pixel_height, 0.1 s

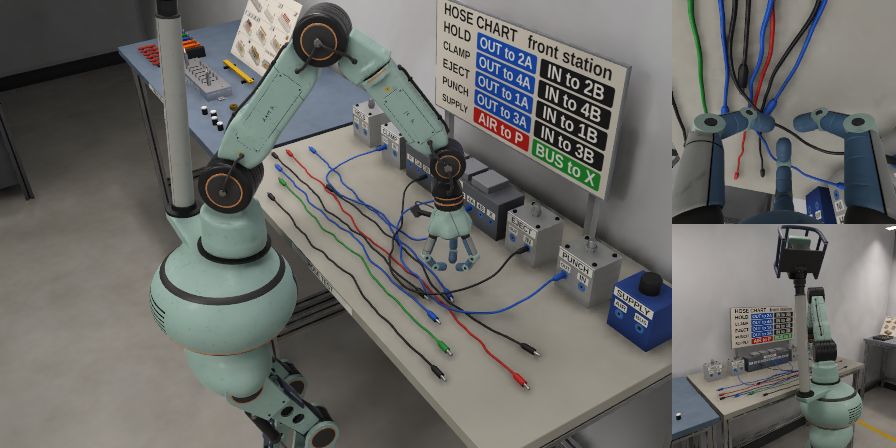R 189 944 1207, 5 99 -13, 96 -1 29, 24, tips 0 -20 132, 17 10 132, -17 10 132. Base. Camera 1004, -4 56 83, 100 7 0

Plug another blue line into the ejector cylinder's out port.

R445273030500503500501t500500500i500500500m500500500 B500500500
